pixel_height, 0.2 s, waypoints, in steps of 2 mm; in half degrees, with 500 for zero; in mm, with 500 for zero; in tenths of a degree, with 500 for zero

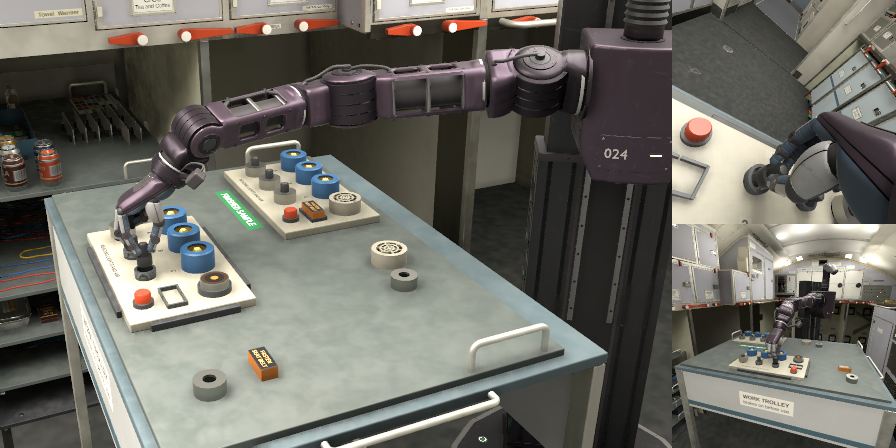R -296 559 1159, 0 100 0, -99 0 -17, 8, tips 13 27 104, 19 47 106, 5 49 105, -9 36 47, -18 35 43. Base. Camera 1438, 0 41 91, 100 0 0

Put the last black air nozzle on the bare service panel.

R142250437504500505492t500511497i499494498m500495498r500500500l501499501 B500500500
